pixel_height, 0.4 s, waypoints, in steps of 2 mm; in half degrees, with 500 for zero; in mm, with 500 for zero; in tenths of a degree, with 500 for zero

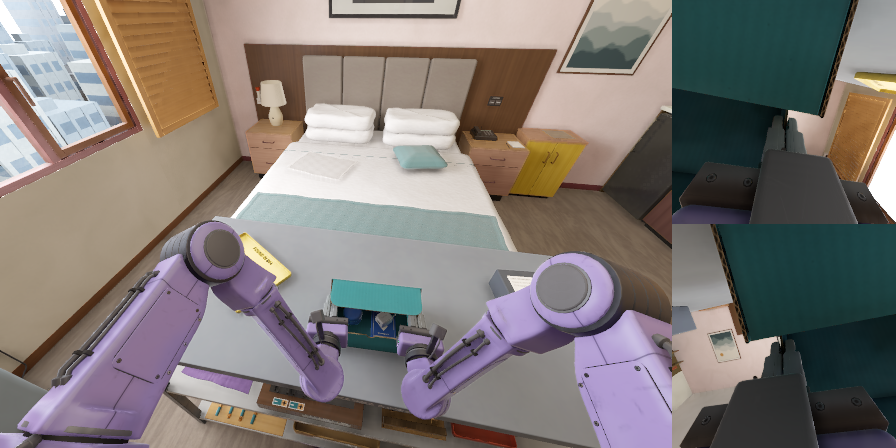R 209 613 372, 17 22 96, -98 -3 18, 6. L -11 612 401, 9 22 97, -100 3 9, 6. Base. Camera 1552, 0 64 77, 100 0 0

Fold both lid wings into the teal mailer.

R414316462518496494499 L330306462519505501499 B500500500
